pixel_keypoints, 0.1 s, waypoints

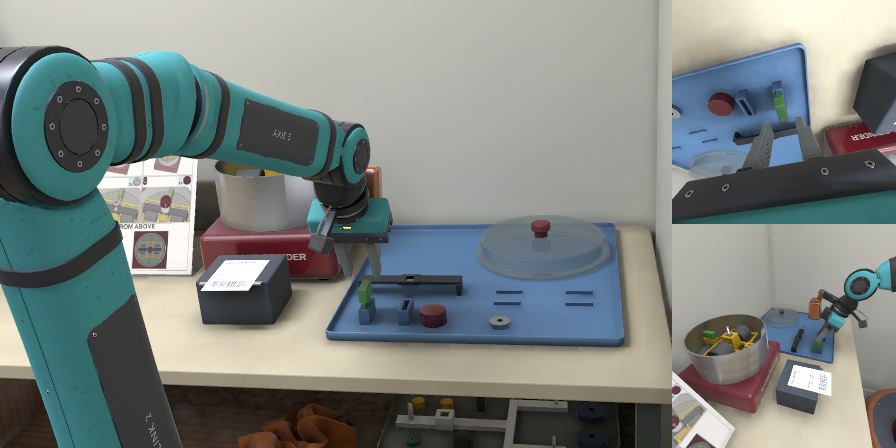R 39 64 1345, 20 71 67, -96 1 27, 32. Camera 1369, -11 -93 -34

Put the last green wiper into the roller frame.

R512500506
